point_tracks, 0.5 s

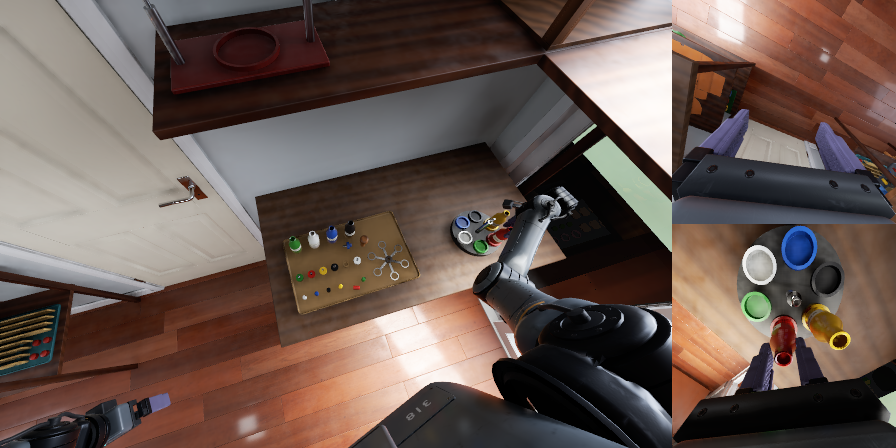R 629 23 885, 0 41 91, 23 -88 40, 33. L -447 439 560, 0 41 91, -85 47 -22, 94. Base. Head -31 66. Camera 943, 0 -41 -91
0: (532.7, 214.7, 0.776)
1: (508.6, 236.0, 0.874)
2: (507.8, 223.0, 0.896)
10: (93.2, 433.4, 0.451)
11: (114.3, 430.2, 0.548)
12: (165.2, 398.3, 0.572)
base: (0.000, 0.000, 0.000)
head: (-0.548, 1.144)

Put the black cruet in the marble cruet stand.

0: (531.4, 207.4, 0.739)
1: (507.2, 232.1, 0.835)
2: (504.8, 215.5, 0.861)
head: (-0.546, 1.144)
